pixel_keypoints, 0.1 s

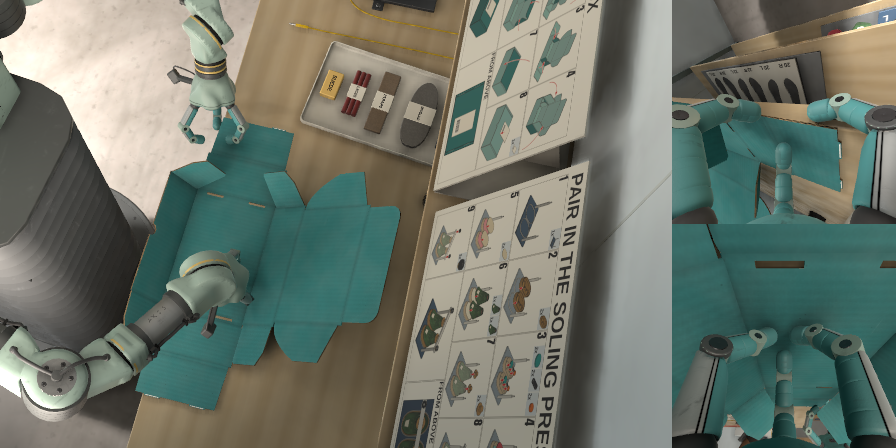R -195 105 1633, 4 7 100, -72 -69 8, 19, tips 0 -17 145, 15 7 145, -16 10 147. L -240 -172 1749, -2 77 64, -4 -64 77, 49, tips 0 33 134, 28 -16 133, -28 -16 133. Base. Camera 1593, 4 -35 -94

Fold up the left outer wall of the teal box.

R384583506405598506385569506t500488505i510504504m500500500 L380294494385356496383388493t500500500i500500500m500501500 B500500500
